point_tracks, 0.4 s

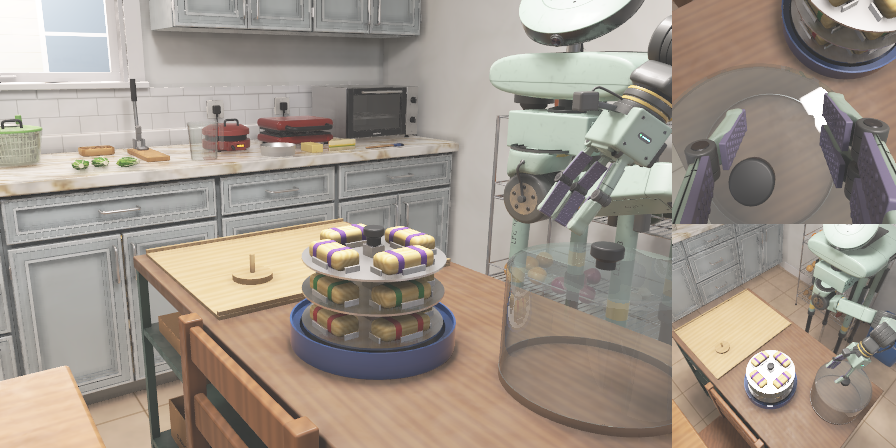R 303 -13 779, -53 83 19, -5 -25 97, 58. Base. Camera 417, 0 -97 -26
0: (625.2, 133.6, 0.756)
1: (581.8, 220.2, 0.741)
2: (556.0, 206.0, 0.816)
base: (0.000, 0.000, 0.000)

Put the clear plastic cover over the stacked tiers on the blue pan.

0: (674.1, 137.4, 0.748)
1: (634.8, 221.8, 0.720)
2: (594.2, 207.3, 0.793)
